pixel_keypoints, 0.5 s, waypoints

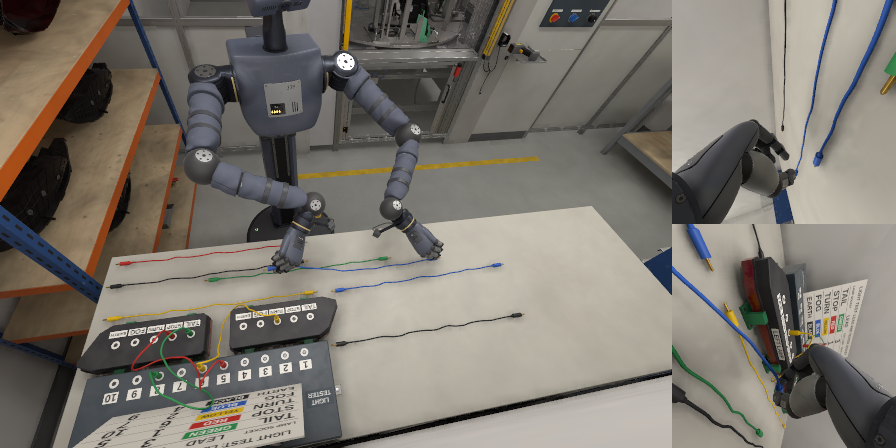R -180 130 907, -73 52 44, 18 77 -61, 1, tips 14 35 124, 16 58 126, 6 45 64, -10 43 57, -21 41 52. L 337 91 1018, 76 26 59, -21 -76 61, 6, tips 15 -32 124, 16 -62 125, 6 -44 74, -10 -40 66, -21 -39 60. Base. Camera 908, 6 -60 -79

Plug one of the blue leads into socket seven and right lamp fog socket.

R467533500440560497440565503t502509498i501490497m500500500r500500500l500501499 L571541547591548541592553548t500500500i499499500m500500500r500500499l500500500 B500500500
